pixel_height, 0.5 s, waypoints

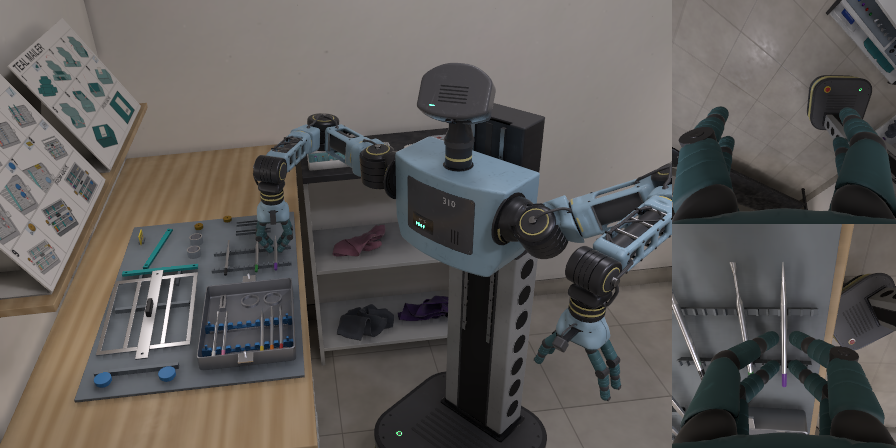R -222 928 1461, -6 100 0, 99 6 9, 9, tips 19 -13 131, 19 13 131, -19 13 131, -19 -13 131. L 384 869 885, 0 100 0, -67 0 74, 112, tips 19 66 131, 19 -66 131, -19 -66 131, -19 66 131. Base. Camera 980, -3 51 86, 100 6 0

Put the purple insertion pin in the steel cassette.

R275250031500501500501t500499501i500500500m500500500r500499500 L576369111500500500500 B500500500
